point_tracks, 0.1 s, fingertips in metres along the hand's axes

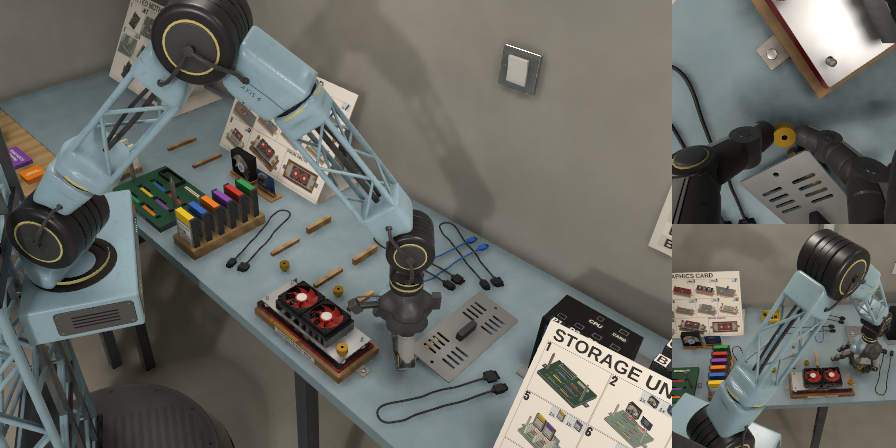R 123 249 1239, 0 79 61, -7 -61 79, 16, tips 0 -20 175, 30 113 167, 0 19 177, -30 114 165. Base. Camera 983, 0 -79 -61
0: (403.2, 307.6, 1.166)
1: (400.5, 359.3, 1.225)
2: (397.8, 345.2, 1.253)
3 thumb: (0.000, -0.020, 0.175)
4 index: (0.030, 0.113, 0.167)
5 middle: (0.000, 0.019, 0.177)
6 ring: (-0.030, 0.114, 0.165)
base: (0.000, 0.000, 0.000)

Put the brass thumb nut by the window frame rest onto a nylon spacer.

0: (395.0, 296.2, 1.156)
1: (392.7, 345.9, 1.220)
2: (391.2, 337.6, 1.237)
3 thumb: (0.000, -0.013, 0.173)
4 index: (0.030, 0.109, 0.169)
5 middle: (0.000, 0.008, 0.173)
6 ring: (-0.030, 0.106, 0.170)
